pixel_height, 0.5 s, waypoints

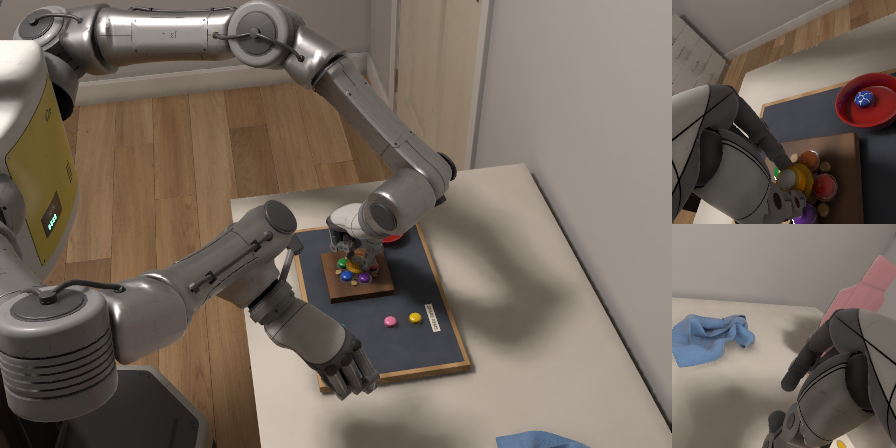R 9 926 695, 35 94 -6, 67 -29 -68, 10, tips 17 32 122, 18 70 124, 7 46 80, -11 43 71. L 21 1019 1025, -1 100 -1, 64 0 -77, 11, tips 16 -33 134, 17 -70 136, 7 -49 68, -11 -47 60. Base. Camera 1082, -1 68 74, 100 2 0

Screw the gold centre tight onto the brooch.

R353382157500500500501t500500500i500500500m500500500r500500500 L357258064501636499489t500491498i502513497m500500500r500500500 B500500500
